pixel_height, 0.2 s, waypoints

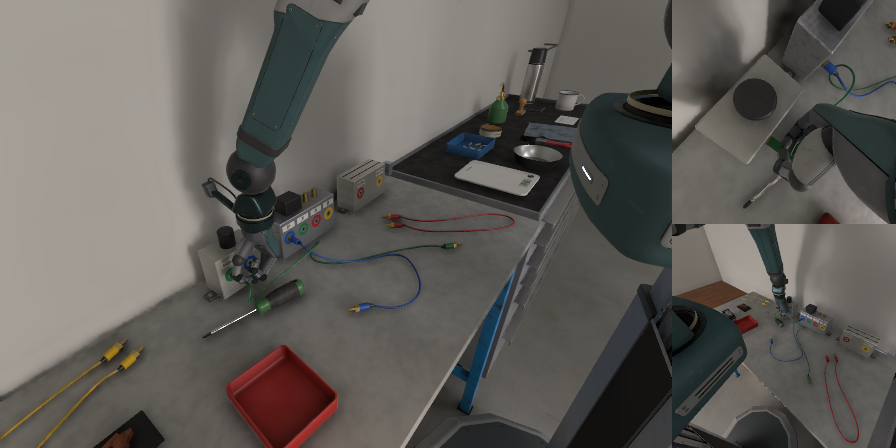R -188 461 507, -46 78 -43, 50 63 60, 0, tips 16 40 107, 19 54 108, 7 45 63. Base. Camera 504, -1 54 84, 100 2 0

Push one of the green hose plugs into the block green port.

R241283044500500501500t506526477i507472476m500500500 B500500499
